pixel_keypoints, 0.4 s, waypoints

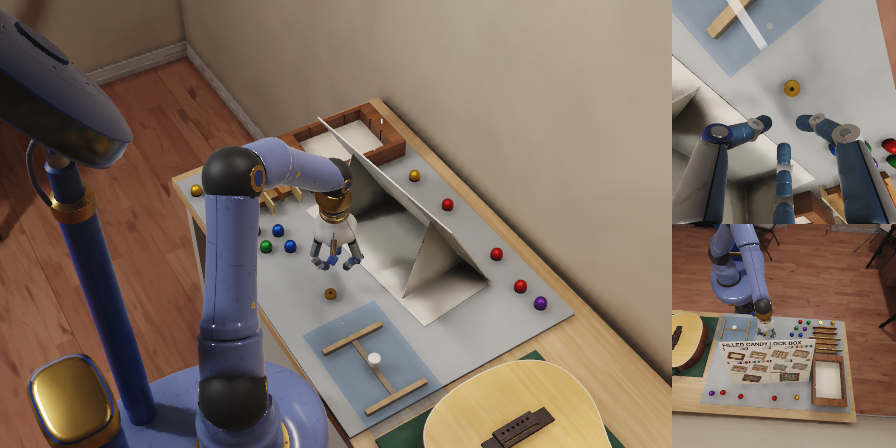R 1 74 1764, 3 64 77, -84 -40 36, 33, tips 0 -24 147, 21 12 147, -22 12 147. Base. Camera 1441, 0 -68 -73

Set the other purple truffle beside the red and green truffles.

R550559456560618459541601460i500500500m500500500 B500500500
